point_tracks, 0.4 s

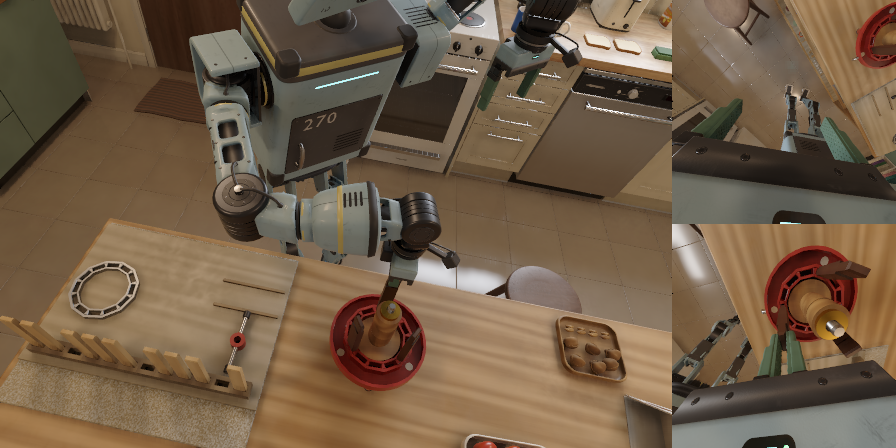R 126 117 869, -9 61 79, -18 77 -61, 9. L 363 -275 874, -9 61 79, -86 35 -37, 110. Base. Camera 986, 9 -61 -79
0: (406.3, 245.9, 0.774)
1: (394.2, 271.6, 0.877)
2: (393.0, 283.1, 0.860)
10: (528.6, 43.1, 0.779)
11: (480.6, 103.4, 0.850)
12: (523.3, 89.4, 0.898)
base: (0.000, 0.000, 0.000)

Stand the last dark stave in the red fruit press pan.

0: (403.4, 252.5, 0.791)
1: (392.1, 278.4, 0.892)
2: (391.2, 286.3, 0.880)
10: (528.5, 43.0, 0.779)
11: (480.6, 103.3, 0.850)
12: (523.3, 89.3, 0.898)
